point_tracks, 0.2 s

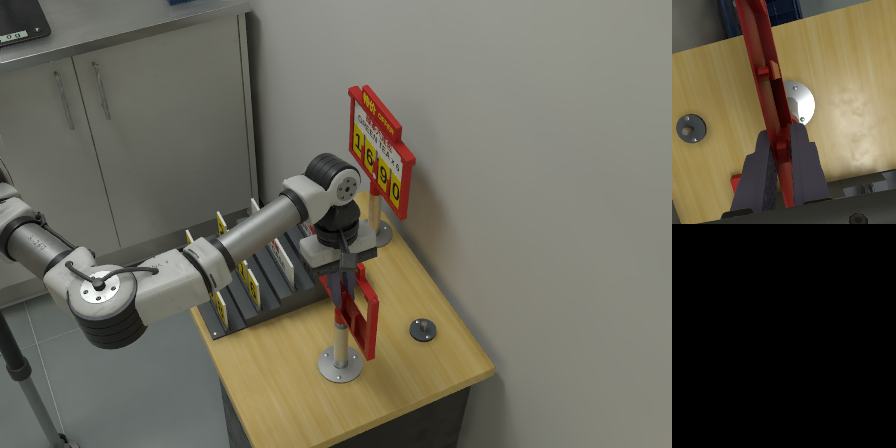R 11 116 1383, 7 81 58, -91 30 -30, 12. Camera 1288, 1 -68 -73
0: (336.5, 235.2, 1.313)
1: (350.6, 291.3, 1.388)
2: (332.9, 297.7, 1.379)

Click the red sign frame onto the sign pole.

0: (336.3, 239.6, 1.321)
1: (347.2, 296.4, 1.394)
2: (336.1, 300.4, 1.388)
